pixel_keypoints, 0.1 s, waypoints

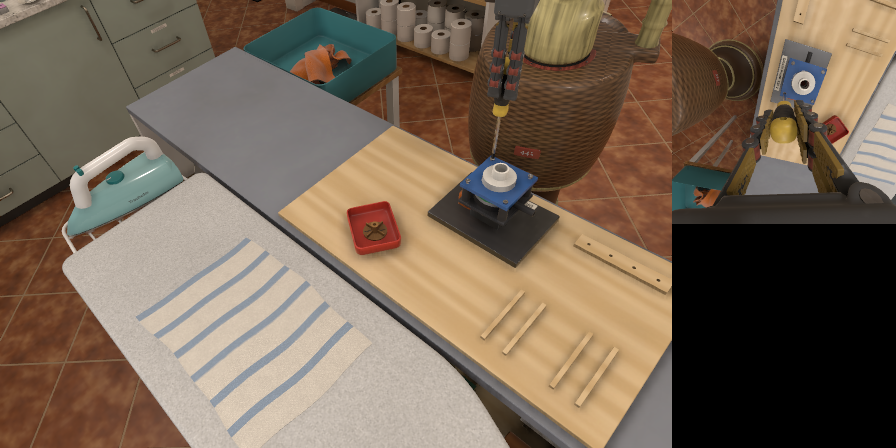R 277 -234 774, 12 65 75, -46 70 -54, 31. Camera 747, -12 -65 -75

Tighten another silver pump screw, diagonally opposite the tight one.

R681177502682283483657289520
